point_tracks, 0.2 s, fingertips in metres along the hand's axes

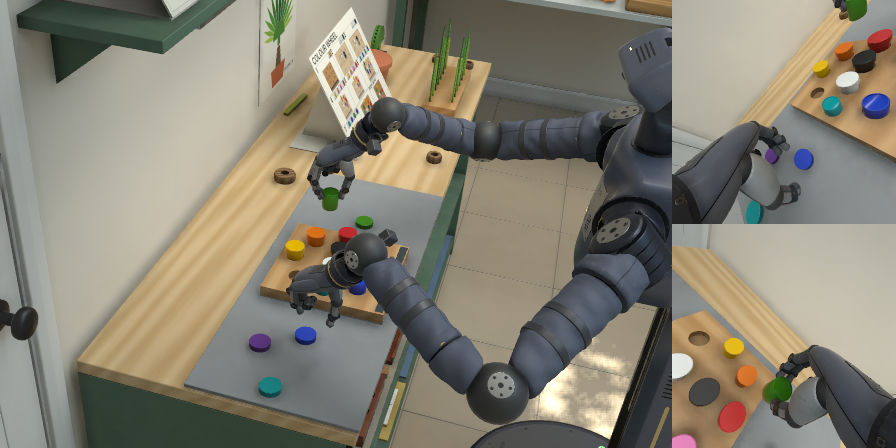R -11 -68 1853, -6 83 55, -99 -12 6, 27, tips 15 26 124, 24 68 125, 7 68 125, -10 43 56, -22 42 51. L -37 167 1585, -6 83 55, 80 38 -47, 49, tips 15 -15 124, 23 -79 126, 6 -79 125, -10 -40 66, -22 -39 60. Base. Camera 1111, 7 -83 -55
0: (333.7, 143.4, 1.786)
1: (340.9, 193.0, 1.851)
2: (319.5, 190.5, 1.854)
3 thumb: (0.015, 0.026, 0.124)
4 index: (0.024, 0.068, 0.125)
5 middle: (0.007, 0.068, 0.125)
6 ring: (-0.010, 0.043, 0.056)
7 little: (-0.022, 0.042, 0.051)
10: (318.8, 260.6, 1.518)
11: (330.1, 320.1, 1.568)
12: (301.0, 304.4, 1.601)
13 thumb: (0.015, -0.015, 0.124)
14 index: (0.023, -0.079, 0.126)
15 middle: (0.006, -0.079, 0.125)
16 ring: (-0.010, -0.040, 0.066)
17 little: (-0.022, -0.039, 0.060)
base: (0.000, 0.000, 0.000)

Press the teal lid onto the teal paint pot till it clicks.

0: (323.9, 154.6, 1.744)
1: (328.1, 204.5, 1.809)
2: (313.0, 202.7, 1.811)
3 thumb: (0.019, 0.061, 0.110)
4 index: (0.022, 0.049, 0.119)
5 middle: (0.006, 0.052, 0.119)
7 little: (-0.021, 0.041, 0.052)
10: (305.8, 274.0, 1.489)
11: (317.7, 334.2, 1.539)
12: (288.1, 317.8, 1.572)
13 thumb: (0.015, -0.014, 0.124)
17 little: (-0.021, -0.039, 0.060)
